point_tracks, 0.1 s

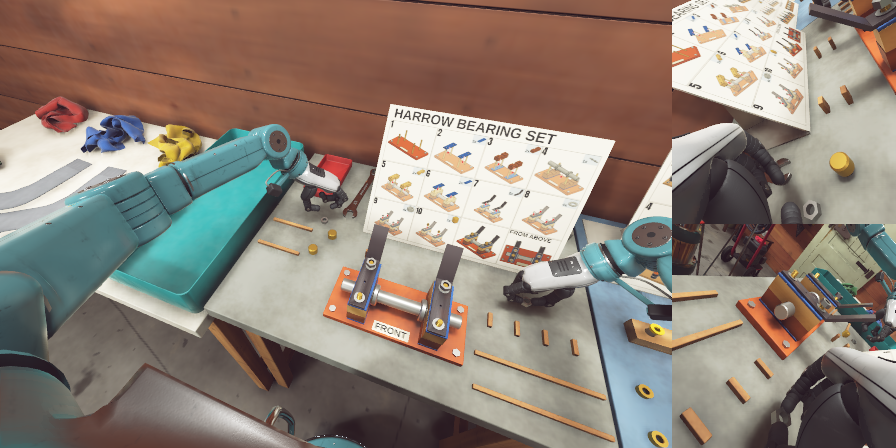R 374 156 577, 0 66 75, -98 -14 13, 5, tips 18 32 106, 18 60 108, 7 44 63. L -28 -35 724, 0 66 75, -98 13 -11, 12, tips 17 -28 106, 17 -66 108, 6 -43 74. Base. Camera 564, 0 -66 -75
0: (556.7, 268.6, 0.487)
1: (529.0, 302.3, 0.576)
2: (515.7, 300.1, 0.579)
3: (0.018, 0.032, 0.106)
4: (0.018, 0.060, 0.108)
5: (0.007, 0.044, 0.063)
10: (322.1, 170.7, 0.634)
11: (317.5, 209.7, 0.722)
12: (330.0, 208.0, 0.726)
13: (0.017, -0.028, 0.106)
14: (0.017, -0.066, 0.108)
15: (0.006, -0.043, 0.074)
base: (0.000, 0.000, 0.000)

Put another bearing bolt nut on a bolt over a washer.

0: (559.1, 261.3, 0.463)
1: (528.4, 297.5, 0.552)
2: (517.3, 295.5, 0.555)
3: (0.018, 0.038, 0.104)
4: (0.019, 0.053, 0.105)
5: (0.007, 0.045, 0.063)
10: (322.1, 170.8, 0.634)
11: (317.5, 209.7, 0.722)
12: (330.1, 208.0, 0.726)
13: (0.017, -0.027, 0.107)
15: (0.007, -0.044, 0.074)
